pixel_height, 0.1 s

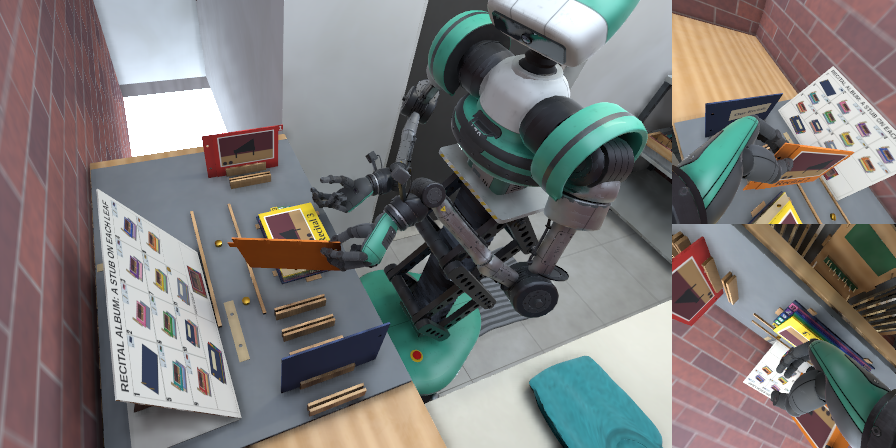R 38 728 779, -81 -50 -32, -46 87 -19, 26, tips 15 26 125, 24 67 125, 6 67 125, -10 40 66, -21 39 60. L 56 644 513, -87 46 16, 4 -26 97, 0, tips 14 -40 124, 22 -54 125, 6 -54 124, -10 -42 56, -22 -42 51. Base. Camera 868, 8 74 67, 99 -11 0

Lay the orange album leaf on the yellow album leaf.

R319186140500500500501t500500500i500500500m501500500r500500500l501500500 L314239220519528496500t504476490i498512495m499511495r500500500l501500500 B500500500
